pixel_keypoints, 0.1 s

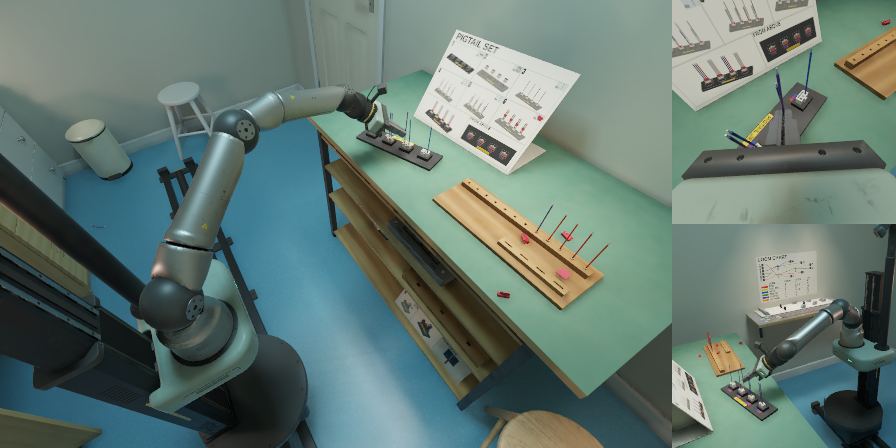R 210 -293 1012, 86 33 39, -1 77 -64, 2. Base. Camera 697, -8 -63 -77

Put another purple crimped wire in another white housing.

R537336505567360502567363508 B500500500
